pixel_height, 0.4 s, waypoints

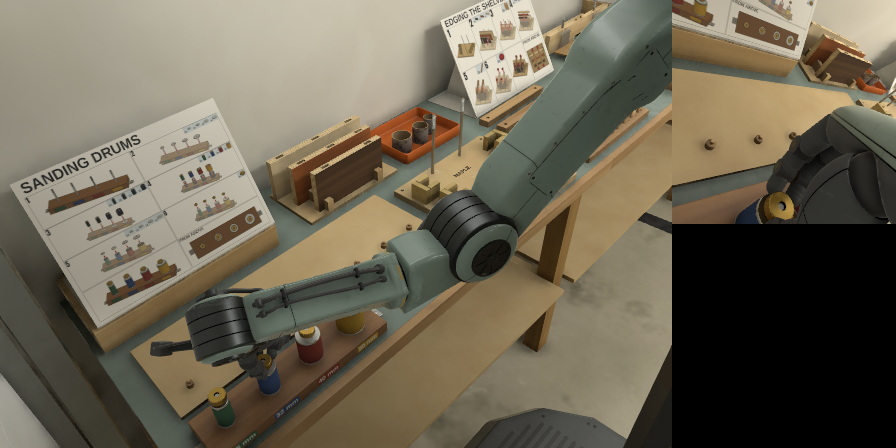R -187 713 541, 0 100 0, 11 0 99, 19, tips 17 36 148, 31 74 149, 8 75 150, -13 51 67. Base. Camera 815, -6 63 77, 100 9 0

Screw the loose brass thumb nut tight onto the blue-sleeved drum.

R261359102500500500504t500498500i500503500m500502500r500500500 B500500500
